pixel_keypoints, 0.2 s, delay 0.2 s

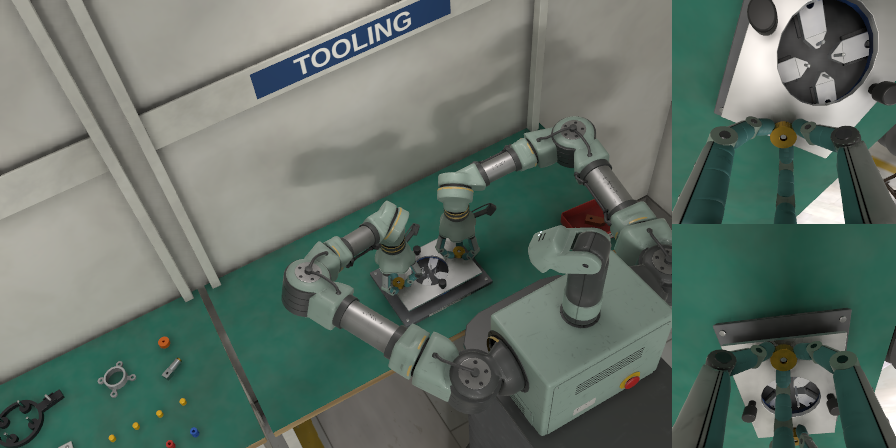R 309 69 1821, 16 63 76, -18 77 -61, 24, tips 0 -21 146, 17 11 146, -17 9 146. L 155 145 1791, 15 63 76, 98 -1 -19, 24, tips 0 19 146, 17 -11 146, -19 -7 146. Base. Camera 1535, -16 -63 -76

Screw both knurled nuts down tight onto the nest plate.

R619494500622533497619546503t501510495i486496494m507488495 L557542500567588499556583500t499491496i492513494m516497495 B500500500
